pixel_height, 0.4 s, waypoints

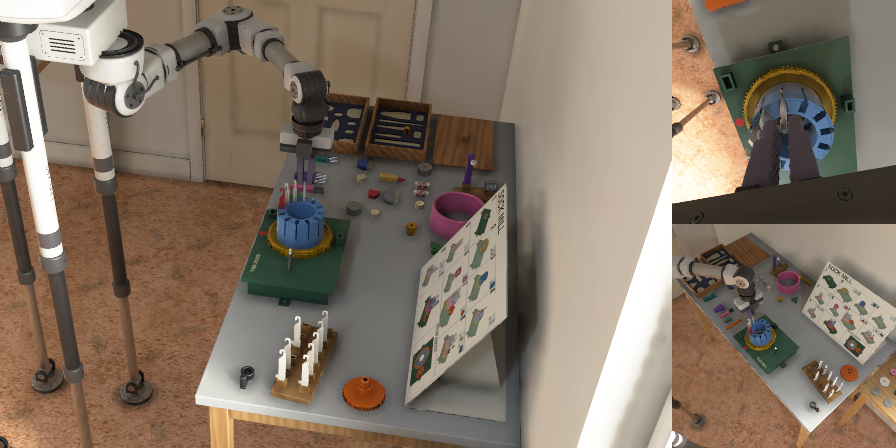R -11 1084 1639, 0 100 -1, 99 0 -15, 10. Base. Camera 1272, 3 59 80, 100 -5 0

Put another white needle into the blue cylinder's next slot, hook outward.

R309190205500464500503 B500500500
